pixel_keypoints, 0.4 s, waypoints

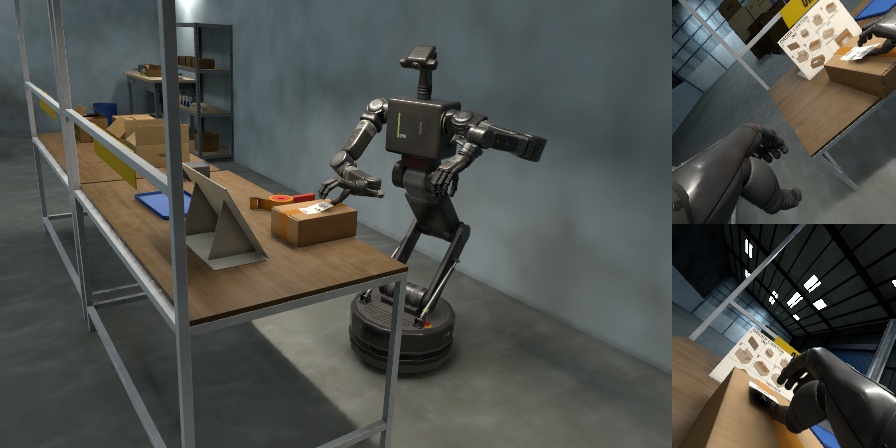R -35 -90 2023, -72 65 -23, -45 -70 -56, 27, tips 15 25 124, 21 67 125, 4 67 125, -12 64 121, -27 68 109. L 364 -104 1810, -11 95 28, 87 -4 48, 52, tips 15 -13 125, 21 -80 125, 4 -81 125, -13 -81 122, -27 -83 110. Base. Camera 1491, 5 -94 -32

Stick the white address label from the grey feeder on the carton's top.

R517425503500465507492449504t498492499i500502500m500502500r500505500l500503500 L612400500615452502597453499t500500500r500500500l500500500 B500500500
